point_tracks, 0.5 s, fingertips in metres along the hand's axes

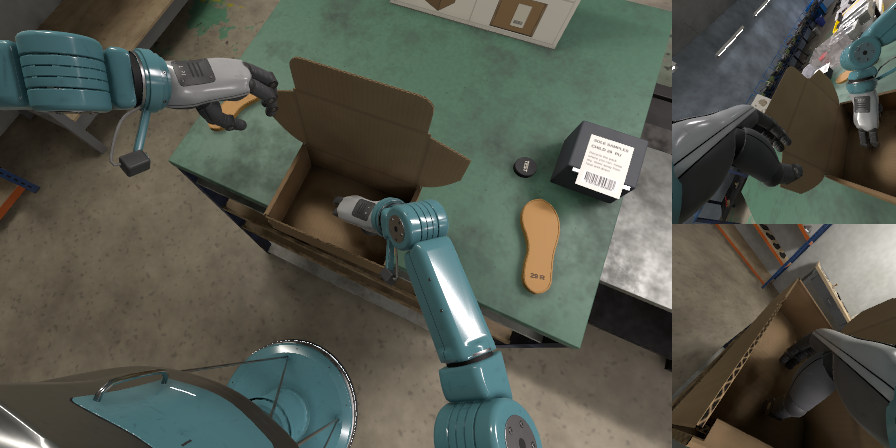R 51 -3 729, 16 17 97, -85 -48 22, 60, tips 13 8 124, 21 83 125, 4 84 125. L -119 -158 517, 22 11 97, -87 46 15, 32, tips 16 -23 124, 21 -70 125, 4 -71 126. Base. Camera 707, -8 -33 -94
0: (353.5, 209.4, 0.612)
1: (377.2, 231.0, 0.720)
2: (343.2, 212.2, 0.738)
3 thumb: (0.013, 0.008, 0.124)
4 index: (0.021, 0.083, 0.125)
5 middle: (0.004, 0.084, 0.125)
10: (204.7, 70.5, 0.401)
11: (237.3, 122.9, 0.521)
12: (267.7, 104.4, 0.513)
13 thumb: (0.016, -0.023, 0.124)
14 index: (0.021, -0.070, 0.125)
15 middle: (0.004, -0.071, 0.126)
base: (0.000, 0.000, 0.000)

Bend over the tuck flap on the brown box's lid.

0: (355.2, 212.5, 0.622)
1: (377.4, 233.5, 0.730)
2: (344.5, 215.2, 0.747)
3 thumb: (0.015, 0.010, 0.125)
10: (221.2, 12.7, 0.349)
11: (260.8, 89.3, 0.467)
12: (286.1, 57.0, 0.461)
